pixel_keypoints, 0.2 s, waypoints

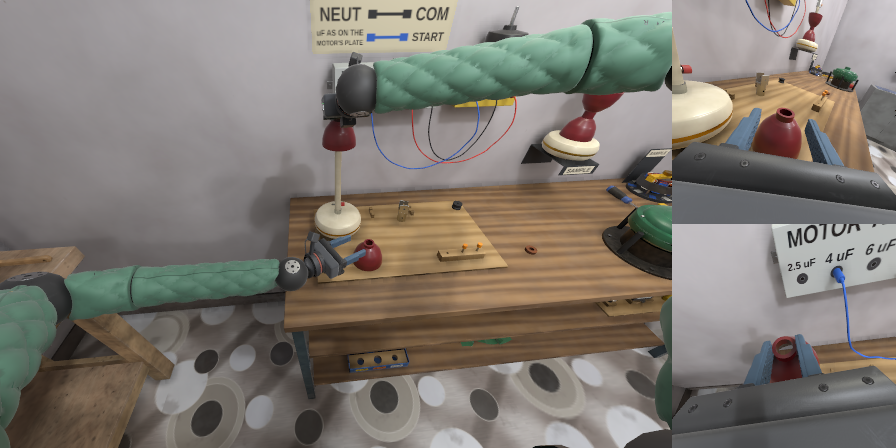R 10 -294 690, -16 -19 97, 98 -13 14, 31. L 55 66 769, 83 -31 47, 56 55 -62, 62. Base. Head -6 41. Camera 666, 0 -74 -67

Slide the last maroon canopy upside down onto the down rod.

R512319499499336503507335496 L489560484529546497511522493 B500500500 E500500
